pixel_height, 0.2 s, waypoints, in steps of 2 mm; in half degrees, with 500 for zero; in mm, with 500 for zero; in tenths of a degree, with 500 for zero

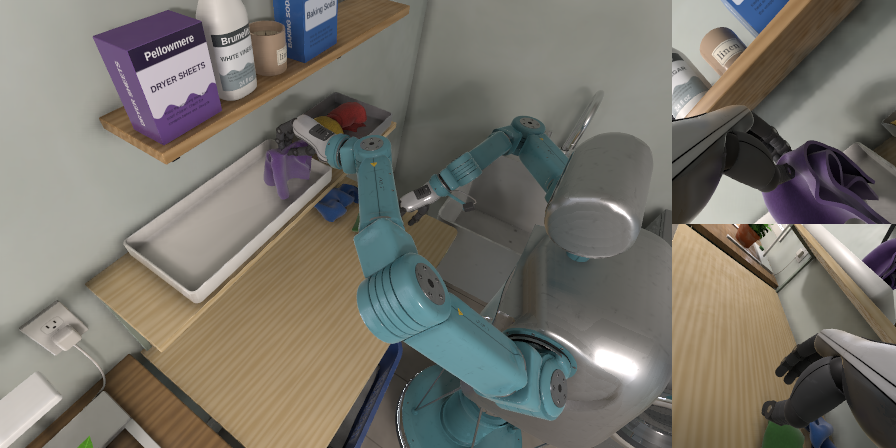R 215 774 694, -17 98 5, -96 -16 -24, 35, tips 15 22 124, 21 72 126, 4 72 126. L -85 484 648, -56 74 38, 61 67 -42, 2, tips 10 -41 123, 20 -56 125, 4 -60 126. Base. Camera 1787, 2 75 66, 100 -3 0

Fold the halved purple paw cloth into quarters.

R402222507t500500500i500500500m500500500 L308152655499500498498t507479491i499514493m501511495 B500501500
